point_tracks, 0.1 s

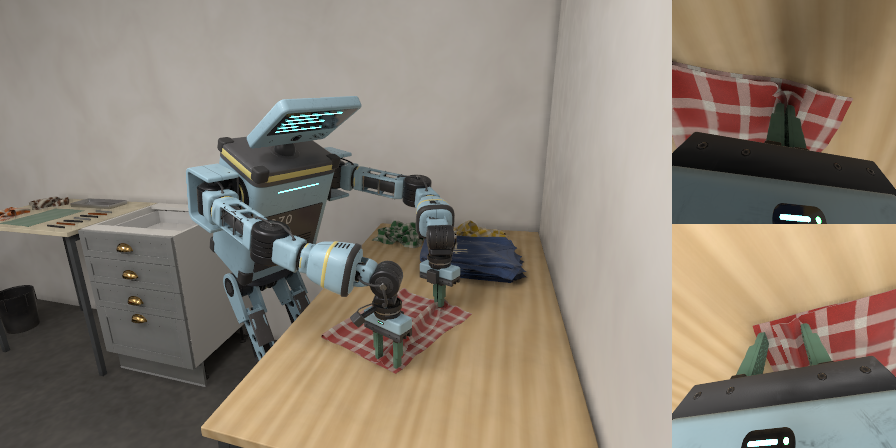R 128 327 1019, 5 96 28, -69 -17 71, 46. L 314 236 1266, 6 96 28, 69 16 -70, 2. Base. Camera 1448, -5 -96 -29
0: (386.3, 312.5, 0.986)
1: (398.0, 362.1, 0.996)
2: (376.9, 351.3, 1.043)
10: (438.6, 264.1, 1.232)
11: (441.5, 301.9, 1.258)
12: (435.1, 299.8, 1.274)
base: (0.000, 0.000, 0.000)

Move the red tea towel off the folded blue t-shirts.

0: (386.3, 312.7, 0.986)
1: (398.0, 362.2, 0.996)
2: (377.0, 351.5, 1.043)
10: (436.1, 262.7, 1.239)
11: (440.5, 300.7, 1.260)
12: (434.8, 299.1, 1.275)
